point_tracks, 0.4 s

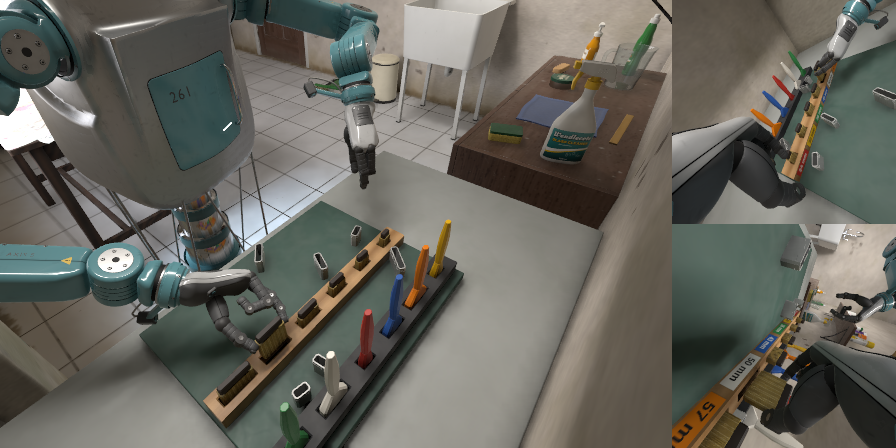R -103 158 532, 70 70 -14, 63 -53 57, 30, tips 16 15 124, 15 75 125, 7 45 63. L 47 -99 715, 3 74 67, -26 -64 72, 26, tips 15 -18 124, 15 -75 125, 6 -44 74. Base. Camera 562, -3 -74 -67
0: (214.3, 270.8, 0.549)
1: (253.8, 339.6, 0.518)
2: (278.6, 316.4, 0.547)
3: (0.016, 0.015, 0.124)
4: (0.015, 0.075, 0.125)
5: (0.007, 0.045, 0.063)
10: (359.3, 118.4, 0.635)
11: (354.7, 168.0, 0.732)
12: (361.6, 180.3, 0.699)
13: (0.015, -0.018, 0.124)
14: (0.015, -0.075, 0.125)
15: (0.006, -0.044, 0.074)
base: (0.000, 0.000, 0.000)

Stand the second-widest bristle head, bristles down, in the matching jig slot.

0: (217.4, 272.3, 0.553)
1: (260.1, 337.4, 0.526)
2: (277.1, 321.7, 0.546)
3: (0.017, 0.032, 0.121)
4: (0.017, 0.059, 0.122)
10: (359.2, 118.4, 0.635)
11: (354.6, 168.0, 0.732)
12: (361.5, 180.3, 0.699)
13: (0.015, -0.019, 0.124)
